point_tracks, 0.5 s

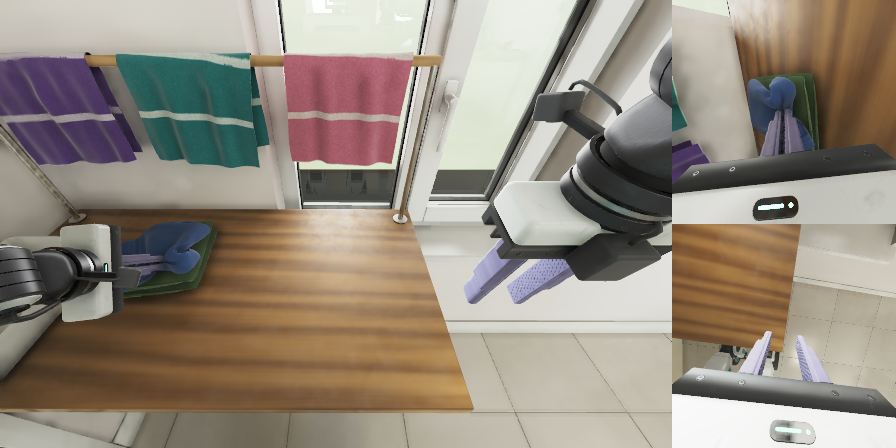R 201 84 318, 0 62 79, 100 0 0, 46. L -363 78 506, -9 8 99, 10 99 -7, 4. Base. Head 0 42. Camera 468, 0 -74 -67
0: (562.6, 234.8, 0.224)
1: (468.7, 290.1, 0.318)
2: (521.4, 290.1, 0.318)
10: (104.5, 268.2, 0.387)
11: (153.7, 268.4, 0.506)
12: (153.1, 256.1, 0.507)
base: (0.000, 0.000, 0.000)
head: (0.000, 0.734)

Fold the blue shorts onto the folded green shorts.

0: (562.5, 234.7, 0.224)
1: (468.7, 290.1, 0.318)
2: (521.4, 290.1, 0.318)
10: (102.4, 234.1, 0.380)
11: (151.1, 256.4, 0.490)
12: (152.4, 246.4, 0.496)
head: (-0.002, 0.733)
